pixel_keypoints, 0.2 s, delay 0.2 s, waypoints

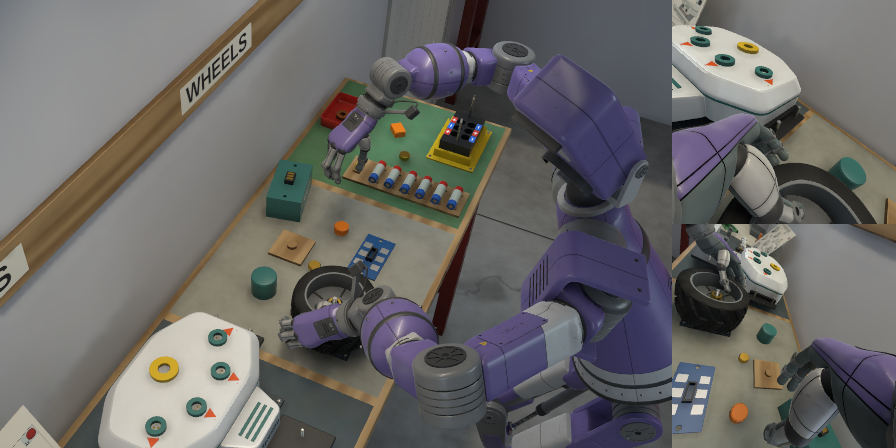R 25 -115 1727, -6 71 70, -80 38 -46, 49, tips 15 15 125, 24 79 126, 6 79 125, -10 40 66. L -63 175 1532, -24 -4 97, 88 -44 20, 53, tips 15 -13 124, 21 -81 125, 4 -81 125, -13 -82 122. Base. Camera 2149, 7 -71 -70

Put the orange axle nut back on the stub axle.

R515354500522412499499427501t500501500i500500500m500500500r500500500 L481630482483603483452628484t500500500i500500500m500501500r500499500 B500500500
